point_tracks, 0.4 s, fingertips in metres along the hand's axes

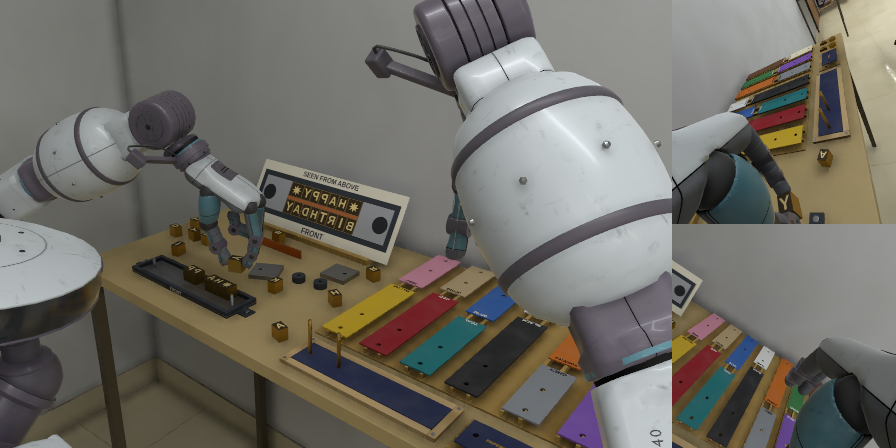R 173 1 725, -1 92 38, 64 -29 71, 119, tips 21 -14 152, 30 130 154, 6 130 155. L -165 53 1065, 2 93 37, -98 -6 21, 7, tips 21 -38 153, 24 -77 154, 9 -54 80. Base. Camera 562, 1 -92 -38
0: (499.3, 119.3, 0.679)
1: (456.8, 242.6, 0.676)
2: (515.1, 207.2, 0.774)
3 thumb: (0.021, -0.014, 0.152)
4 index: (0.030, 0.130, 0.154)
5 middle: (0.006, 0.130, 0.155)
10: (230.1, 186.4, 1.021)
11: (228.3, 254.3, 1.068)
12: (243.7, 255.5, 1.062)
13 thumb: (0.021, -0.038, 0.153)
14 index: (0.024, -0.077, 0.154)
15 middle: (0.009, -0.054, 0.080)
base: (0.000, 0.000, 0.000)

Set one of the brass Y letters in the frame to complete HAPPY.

0: (499.2, 119.3, 0.679)
1: (456.8, 242.7, 0.676)
2: (515.2, 207.3, 0.774)
10: (194.1, 159.4, 1.067)
11: (195.5, 226.5, 1.110)
12: (206.9, 224.5, 1.117)
13 thumb: (0.022, -0.047, 0.150)
14 index: (0.025, -0.068, 0.152)
15 middle: (0.009, -0.056, 0.079)
